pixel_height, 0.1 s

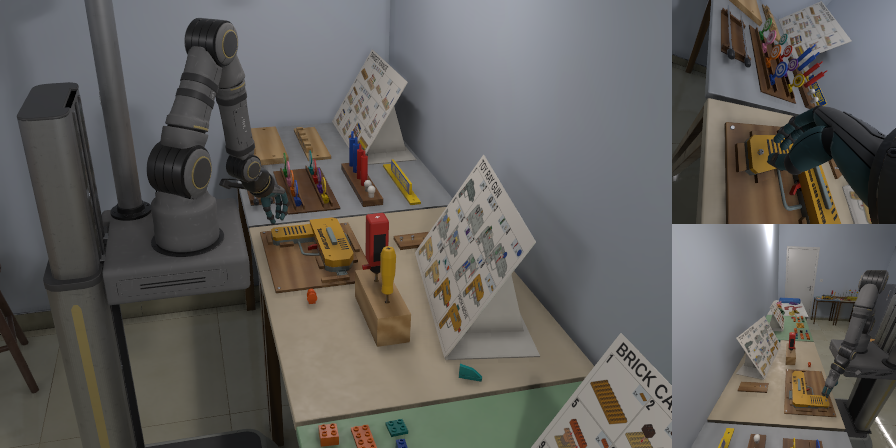R -157 824 1615, 7 100 1, 55 -4 84, 14, tips 13 26 104, 20 53 105, 5 53 105. Base. Camera 901, 0 46 89, 100 1 0

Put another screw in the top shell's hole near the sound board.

R278216078500500500501t500499500i500501500m500501500 B500500500
